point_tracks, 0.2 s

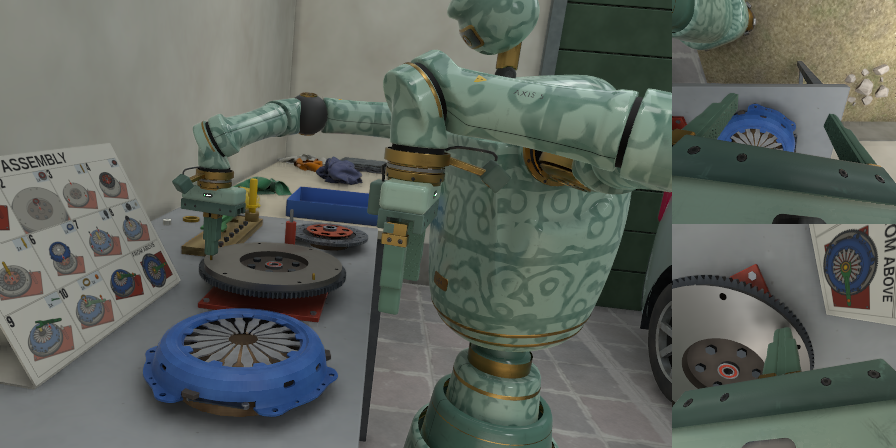R -239 46 1023, -10 97 21, -96 -14 23, 0. L 74 68 603, -9 97 23, -31 19 -93, 110. Base. Camera 386, 9 -97 -23
0: (213.4, 185.4, 0.998)
1: (215.2, 247.9, 1.021)
2: (205.7, 246.3, 1.026)
10: (413.3, 178.2, 0.576)
11: (387.4, 301.8, 0.543)
12: (410.7, 267.9, 0.664)
base: (0.000, 0.000, 0.000)

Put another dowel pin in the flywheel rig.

0: (212.3, 186.0, 0.997)
1: (215.1, 248.4, 1.022)
2: (205.7, 246.9, 1.027)
10: (410.9, 178.4, 0.576)
11: (384.9, 302.2, 0.543)
12: (408.7, 268.0, 0.664)
